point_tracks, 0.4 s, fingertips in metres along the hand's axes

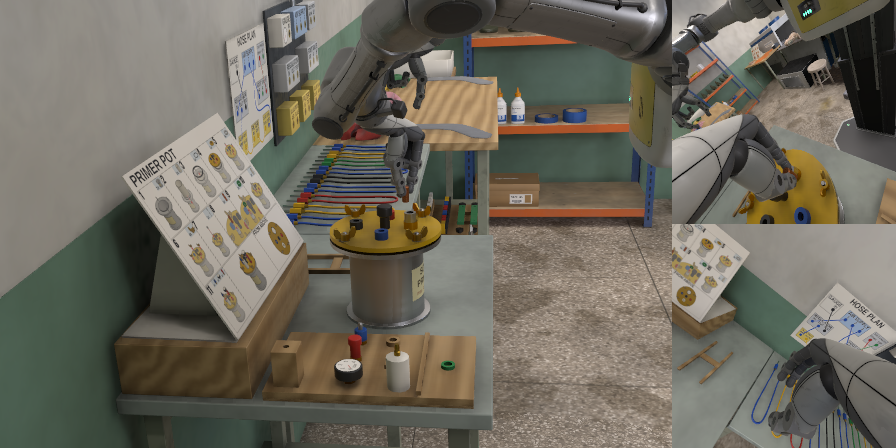R 145 -264 1861, 6 94 34, -99 0 17, 44, tips 14 20 134, 26 81 135, 7 81 136, -11 44 71. L 119 -64 1453, 7 94 34, -63 30 -71, 0, tips 16 -38 134, 17 -60 136, 7 -49 68, -11 -47 60. Base. Camera 687, -6 -94 -34
0: (399.8, 46.7, 1.821)
1: (416.3, 101.8, 1.855)
2: (386.8, 102.5, 1.866)
3 thumb: (0.014, 0.020, 0.134)
4 index: (0.026, 0.081, 0.135)
5 middle: (0.007, 0.081, 0.136)
6 ring: (-0.011, 0.044, 0.071)
10: (401.8, 116.3, 1.413)
11: (401.3, 186.9, 1.446)
12: (408.2, 183.7, 1.460)
13 thumb: (0.016, -0.038, 0.134)
14 index: (0.017, -0.060, 0.136)
15 middle: (0.007, -0.049, 0.068)
16 ring: (-0.011, -0.047, 0.060)
base: (0.000, 0.000, 0.000)

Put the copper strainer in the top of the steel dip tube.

0: (399.8, 46.8, 1.821)
1: (416.3, 101.8, 1.856)
2: (386.8, 102.5, 1.867)
3 thumb: (0.014, 0.021, 0.134)
10: (404.1, 116.4, 1.451)
11: (403.7, 185.4, 1.483)
12: (410.4, 182.3, 1.498)
13 thumb: (0.018, -0.055, 0.129)
14 index: (0.021, -0.041, 0.129)
15 middle: (0.007, -0.048, 0.068)
16 ring: (-0.011, -0.046, 0.060)
